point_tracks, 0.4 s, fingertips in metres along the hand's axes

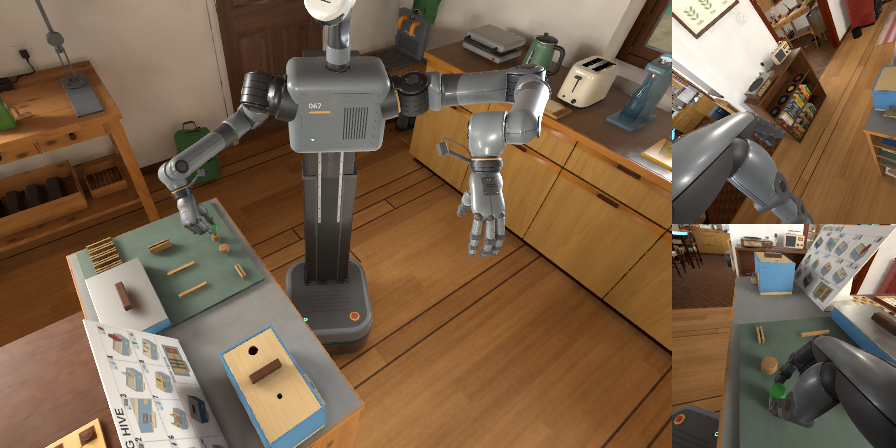R -430 12 1370, 45 53 72, 5 79 -61, 8, tips 16 29 124, 25 62 125, 6 43 75, -13 40 67. L 298 15 887, -3 69 73, -9 -73 68, 96, tips 17 13 122, 29 -106 123, 6 -107 125, -18 -107 121. Base. Camera 1088, 3 -69 -73
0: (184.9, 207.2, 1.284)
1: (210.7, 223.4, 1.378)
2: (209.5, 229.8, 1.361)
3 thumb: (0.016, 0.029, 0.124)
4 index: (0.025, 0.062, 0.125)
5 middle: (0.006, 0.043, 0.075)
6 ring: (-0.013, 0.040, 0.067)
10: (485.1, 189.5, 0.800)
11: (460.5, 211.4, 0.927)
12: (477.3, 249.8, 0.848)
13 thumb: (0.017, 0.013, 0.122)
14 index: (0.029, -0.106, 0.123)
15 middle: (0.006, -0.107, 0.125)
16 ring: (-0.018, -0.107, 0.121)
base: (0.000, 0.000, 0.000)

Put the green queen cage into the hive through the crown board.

0: (184.2, 205.0, 1.277)
1: (210.0, 222.4, 1.369)
2: (209.1, 227.0, 1.356)
3 thumb: (0.018, 0.041, 0.121)
4 index: (0.024, 0.051, 0.122)
5 middle: (0.006, 0.044, 0.069)
6 ring: (-0.013, 0.040, 0.061)
10: (485.0, 189.5, 0.800)
11: (460.4, 211.4, 0.927)
12: (477.2, 249.8, 0.848)
